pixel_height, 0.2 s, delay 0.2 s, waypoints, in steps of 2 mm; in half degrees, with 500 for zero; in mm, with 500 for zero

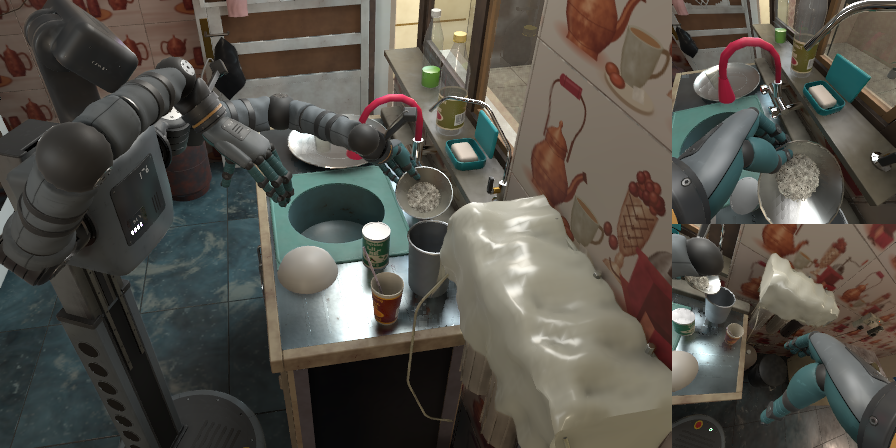R -153 559 775, 0 100 0, 95 0 -31, 96, tips 15 -12 123, 21 106 124, 4 106 125, -13 107 122, -28 104 102. L 163 733 1050, 61 79 -4, 7 -10 -99, 0, tips 15 -42 124, 22 -52 126, 2 -52 125, -12 -46 121, -27 -49 110. Camera 1763, -2 64 77, 100 3 0

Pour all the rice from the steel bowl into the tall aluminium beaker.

R255186602500500500500 L423170514503493497501t506463478i497523488m503509495r501502499l500500500
